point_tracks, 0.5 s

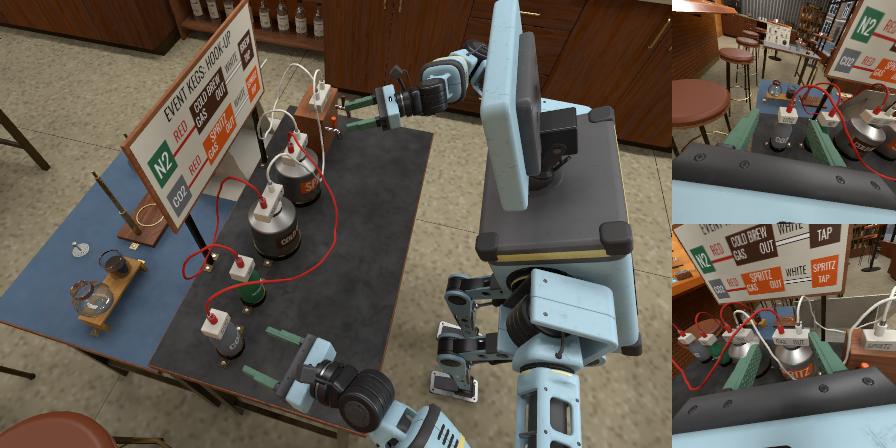R 38 -275 1025, -96 19 18, -6 -83 56, 66. L -132 229 716, -87 -21 45, 44 -74 50, 66. Base. Camera 988, 0 -56 -83
0: (396.1, 104.1, 1.003)
1: (351.1, 127.5, 1.001)
2: (348.3, 104.6, 1.049)
10: (318.2, 376.8, 0.662)
11: (273.9, 329.7, 0.737)
12: (248.0, 373.4, 0.694)
base: (0.000, 0.000, 0.000)

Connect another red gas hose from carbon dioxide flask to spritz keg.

0: (403.4, 98.0, 0.995)
1: (358.1, 121.8, 0.993)
2: (355.0, 99.0, 1.041)
10: (324.4, 383.2, 0.642)
11: (278.6, 334.0, 0.719)
12: (252.2, 379.1, 0.676)
